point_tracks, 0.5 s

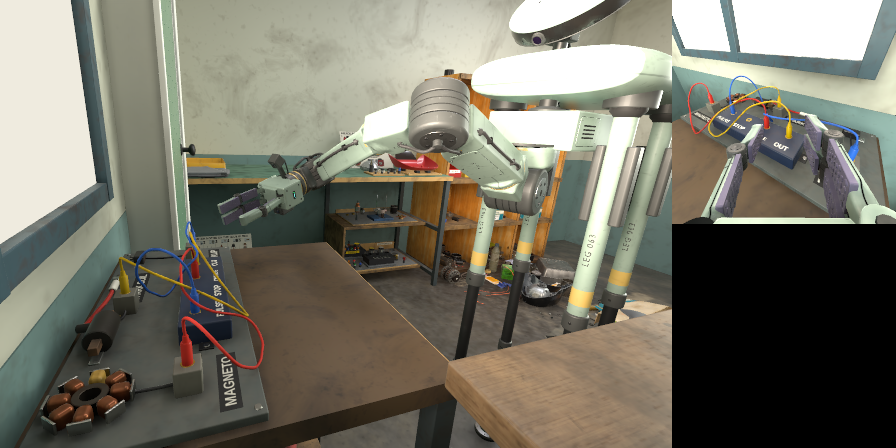R -197 -19 698, -61 44 -66, -78 -21 59, 51. Base. Camera 310, 5 -96 -27
0: (279.9, 191.2, 0.777)
1: (248.1, 217.3, 0.677)
2: (226.4, 210.5, 0.719)
base: (0.000, 0.000, 0.000)

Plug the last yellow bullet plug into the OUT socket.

0: (290.3, 164.6, 0.775)
1: (264.4, 195.7, 0.682)
2: (239.1, 189.8, 0.729)
